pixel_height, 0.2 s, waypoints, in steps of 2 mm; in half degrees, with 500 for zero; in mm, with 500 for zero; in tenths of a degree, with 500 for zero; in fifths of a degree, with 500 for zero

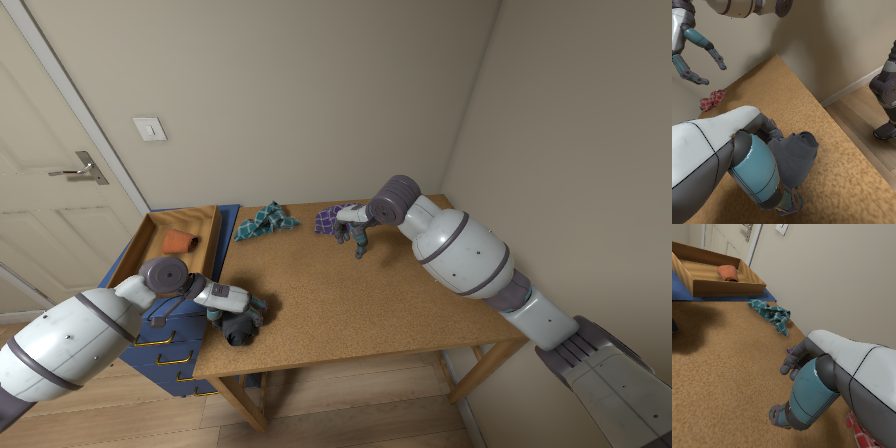R 43 534 514, 1 100 0, -57 0 82, 56, tips 21 20 153, 30 96 155, 6 96 155. L -271 683 355, 1 100 0, -98 1 -18, 81, tips 22 -6 153, 30 -107 155, 6 -108 154. Base. Head -6 41. Camera 1507, 0 66 75, 100 0 0

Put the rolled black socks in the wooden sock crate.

R350244487500500500501t500500500m500500500 L240321412500500500479t500488500i500518499m500506500 B500500500
